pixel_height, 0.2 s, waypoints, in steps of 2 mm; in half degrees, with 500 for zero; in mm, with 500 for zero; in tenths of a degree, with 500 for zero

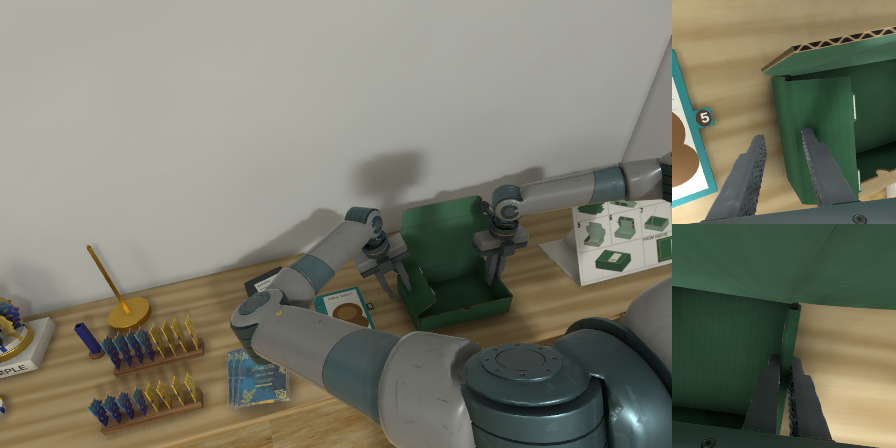R 373 822 783, 1 100 0, 98 -1 21, 10. L 104 782 726, 33 94 7, 92 -34 20, 40. Base. Camera 1645, -5 60 80, 100 8 0

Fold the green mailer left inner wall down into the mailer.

R491278412500500500499 L408288427502500494501 B500500500
